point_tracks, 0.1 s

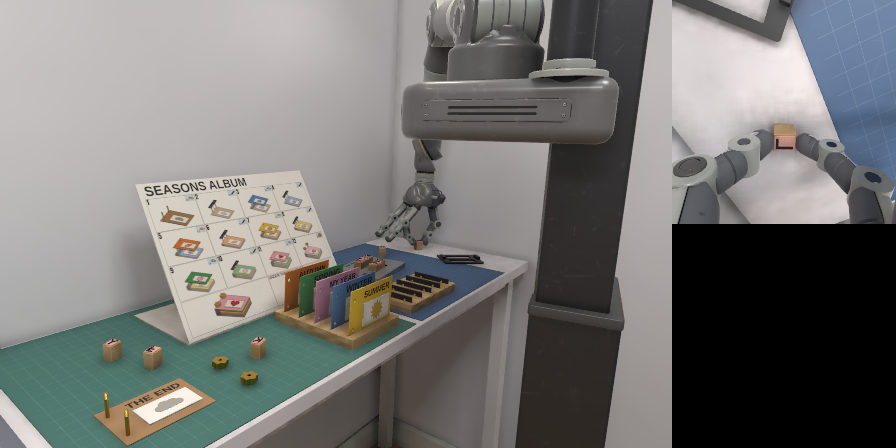R 258 44 1482, -6 98 18, -93 1 -38, 20, tips 0 -22 176, 30 122 159, 0 21 178, -30 124 157. Base. Camera 1176, 1 -98 -20
0: (421.5, 199.1, 1.460)
1: (423.3, 237.0, 1.489)
2: (412.3, 237.3, 1.474)
3: (0.000, -0.022, 0.176)
4: (0.030, 0.122, 0.159)
5: (0.000, 0.021, 0.178)
6: (-0.030, 0.124, 0.157)
base: (0.000, 0.000, 0.000)

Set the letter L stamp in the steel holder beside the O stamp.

0: (421.8, 198.8, 1.459)
1: (421.3, 236.9, 1.485)
2: (414.9, 237.1, 1.477)
3: (0.000, -0.015, 0.173)
4: (0.030, 0.121, 0.159)
5: (0.000, 0.011, 0.174)
6: (-0.030, 0.120, 0.160)
